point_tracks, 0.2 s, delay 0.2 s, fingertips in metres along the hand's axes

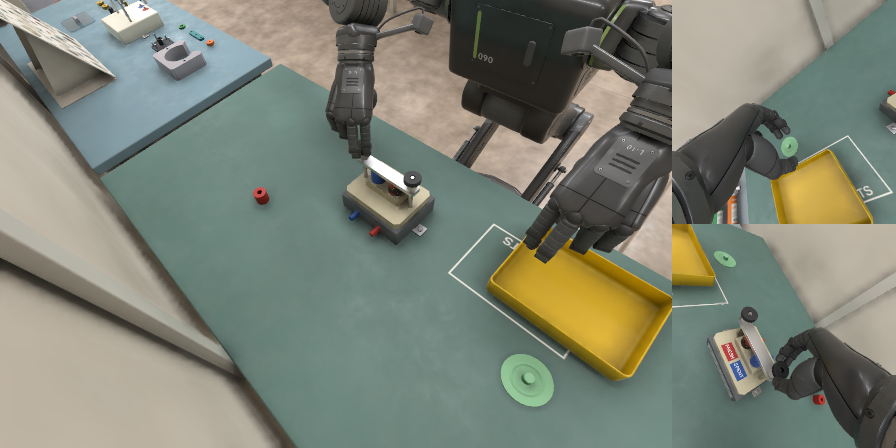R 51 -149 640, 13 55 83, -21 83 -52, 22, tips 14 28 125, 24 64 125, 7 65 126, -10 42 56, -22 41 51. L 265 9 424, 13 55 83, 72 -62 30, 37, tips 15 -21 124, 24 -73 125, 6 -73 125, -10 -40 66, -21 -39 60. Base. Camera 606, -13 -55 -83
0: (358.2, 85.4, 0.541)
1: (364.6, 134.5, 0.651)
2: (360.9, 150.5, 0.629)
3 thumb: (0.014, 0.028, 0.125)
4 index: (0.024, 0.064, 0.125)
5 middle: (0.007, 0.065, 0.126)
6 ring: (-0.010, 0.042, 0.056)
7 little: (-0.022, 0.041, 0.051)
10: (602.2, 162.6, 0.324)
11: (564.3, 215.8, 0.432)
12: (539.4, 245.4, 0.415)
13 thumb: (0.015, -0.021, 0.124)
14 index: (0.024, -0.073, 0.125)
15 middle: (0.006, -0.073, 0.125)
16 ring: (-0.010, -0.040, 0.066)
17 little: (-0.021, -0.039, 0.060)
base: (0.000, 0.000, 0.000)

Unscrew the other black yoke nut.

0: (358.2, 83.2, 0.537)
1: (364.0, 135.8, 0.643)
2: (361.6, 146.0, 0.629)
3 thumb: (0.016, 0.047, 0.119)
4 index: (0.022, 0.054, 0.123)
5 middle: (0.006, 0.054, 0.121)
6 ring: (-0.011, 0.043, 0.056)
7 little: (-0.022, 0.042, 0.051)
10: (602.5, 162.6, 0.324)
11: (564.5, 215.8, 0.432)
12: (539.5, 245.5, 0.415)
14 index: (0.024, -0.073, 0.126)
